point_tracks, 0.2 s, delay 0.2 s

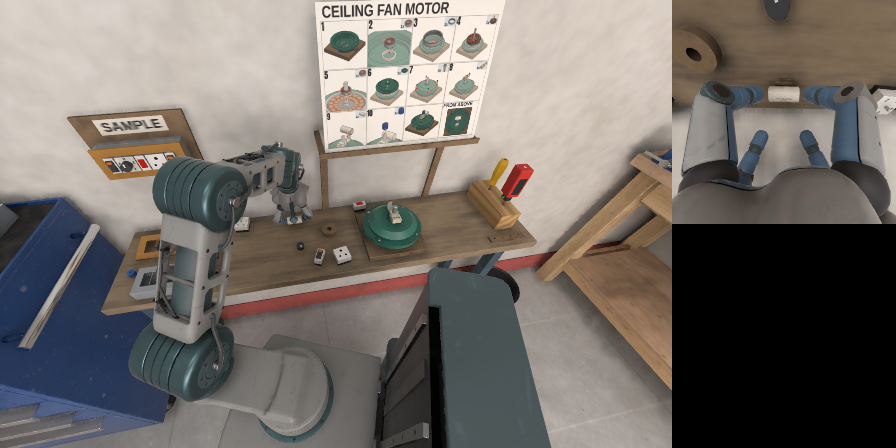R -146 -49 884, -8 38 92, -83 -54 15, 76, tips 0 -47 158, 47 0 157, 0 48 158, -48 0 158. Base. Head -78 48. Camera 701, 0 -67 -74
0: (288.6, 191.1, 0.773)
1: (303.3, 216.0, 0.877)
2: (280.5, 201.0, 0.891)
3: (0.000, -0.047, 0.158)
4: (0.047, 0.000, 0.157)
5: (0.000, 0.048, 0.158)
6: (-0.048, 0.000, 0.158)
base: (0.000, 0.000, 0.000)
head: (-1.360, 0.831)

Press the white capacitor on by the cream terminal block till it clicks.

0: (288.4, 193.0, 0.800)
1: (301.9, 218.5, 0.898)
2: (282.8, 206.0, 0.916)
3: (0.000, -0.042, 0.158)
4: (0.042, 0.000, 0.157)
5: (0.000, 0.042, 0.158)
6: (-0.042, 0.000, 0.158)
head: (-1.358, 0.831)
